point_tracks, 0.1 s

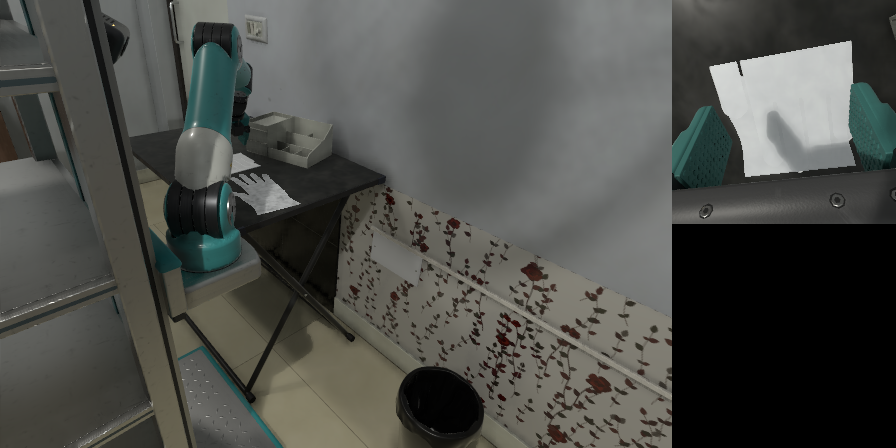R -342 -263 1277, -29 66 70, 74 -31 60, 88. Camera 1251, 5 -86 -51
0: (232.1, 108.6, 1.193)
1: (212.4, 144.0, 1.245)
2: (242.8, 137.7, 1.309)

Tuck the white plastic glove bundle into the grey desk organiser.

0: (231.6, 113.4, 1.203)
1: (212.0, 148.4, 1.254)
2: (242.3, 141.9, 1.318)
